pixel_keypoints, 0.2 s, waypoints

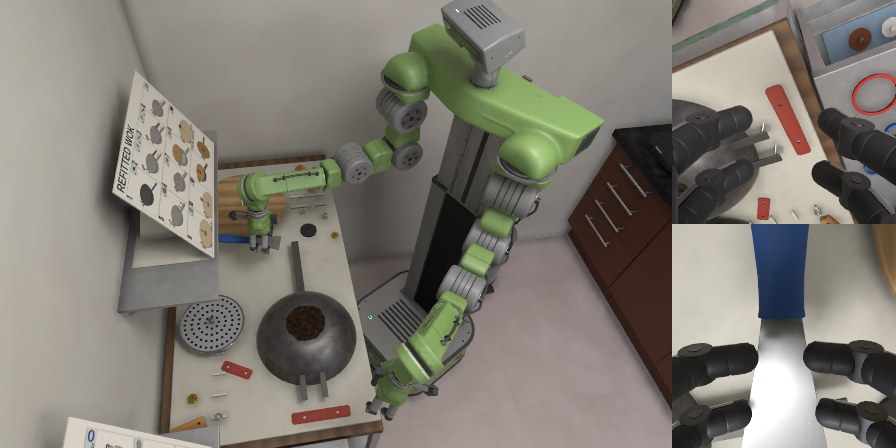R -229 58 1491, -2 63 78, 6 -77 63, 23, tips 18 -21 130, 18 18 129, -18 26 130, -18 -27 130. L 102 397 1090, -22 57 79, -26 75 -61, 38, tips 18 27 147, 18 -27 147, -18 -27 147, -18 26 146. Base. Camera 1327, 2 -63 -78

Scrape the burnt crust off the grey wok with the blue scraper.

R424495493427537495428525491t500501500i500498499m500497500r500505499 L559731499539779495546731505t500511500i500489500m500489500r500512501 B500500500
